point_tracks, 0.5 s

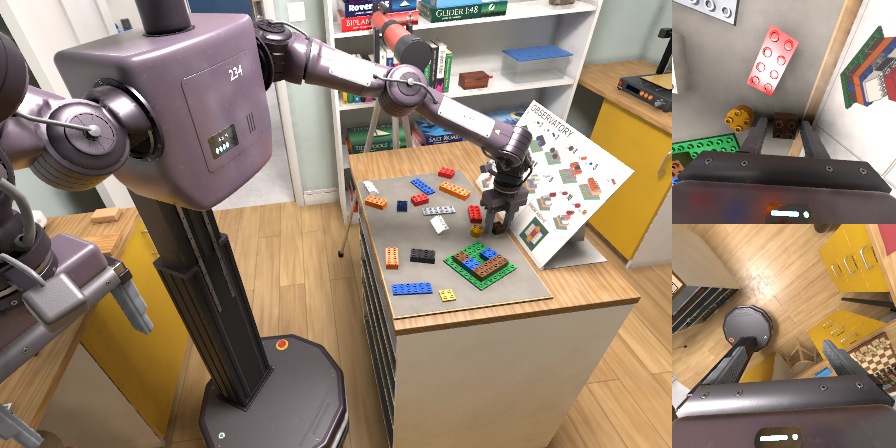R -228 136 356, 7 78 62, -44 58 -68, 110. L 455 7 1085, 8 78 62, 96 -23 18, 48. Base. Camera 1557, -8 -78 -62
0: (10.5, 280.9, 0.281)
1: (142.7, 317.5, 0.400)
2: (17.5, 438.6, 0.311)
10: (505.0, 189.6, 1.011)
11: (507.2, 222.6, 1.091)
12: (485.9, 228.1, 1.079)
base: (0.000, 0.000, 0.000)

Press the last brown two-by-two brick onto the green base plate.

0: (10.3, 281.1, 0.281)
1: (142.8, 317.5, 0.400)
2: (17.7, 438.7, 0.311)
10: (505.3, 189.5, 1.011)
11: (502.6, 223.7, 1.088)
12: (491.1, 226.7, 1.081)
